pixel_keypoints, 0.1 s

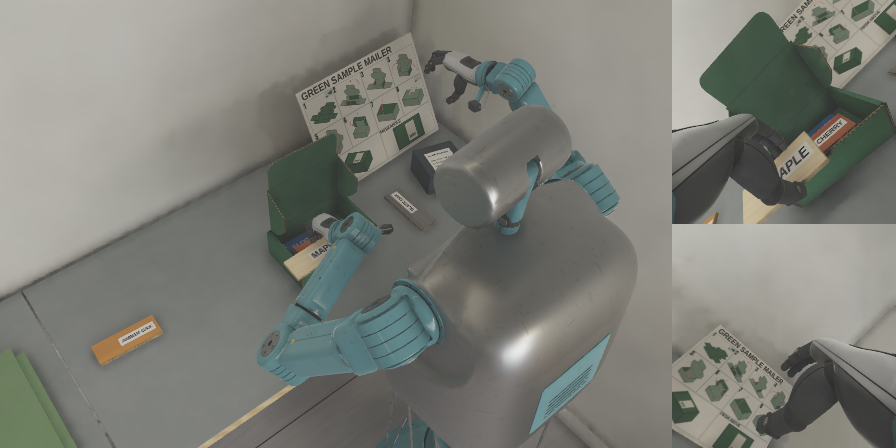R 245 -329 1612, -31 27 91, -53 -84 7, 72, tips 15 4 124, 21 90 125, 4 90 126. L -24 53 1592, -10 57 81, 61 68 -40, 49, tips 15 -14 124, 21 -79 125, 4 -79 125. Base. Camera 2181, 1 -66 -75

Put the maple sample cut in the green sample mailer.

R627253500613314500592266500t500500500i500500500m500500500 L503467520506525519492502516t502476496i500516498m500508498 B500500500
